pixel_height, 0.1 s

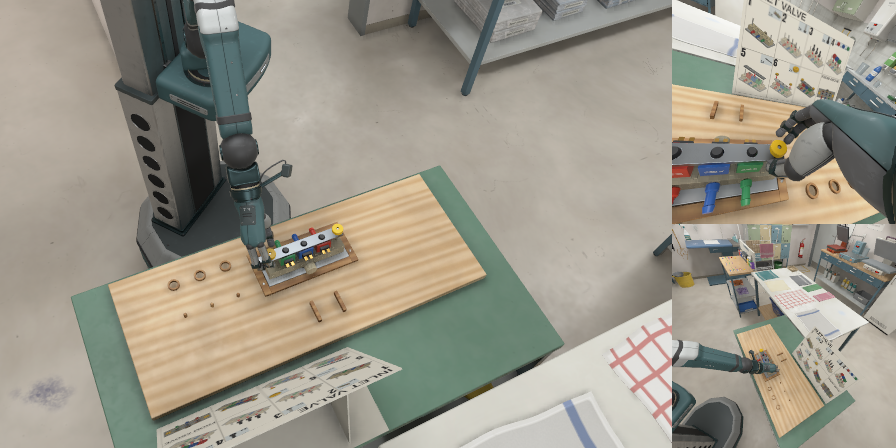R -47 1164 662, 31 95 -7, -10 -4 -99, 37, tips 14 21 124, 24 74 125, 5 73 125. Base. Camera 1264, 7 84 54, 100 -8 0

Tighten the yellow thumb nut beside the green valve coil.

R269252100499473523499t501500500i500499500m500500500 B500500500
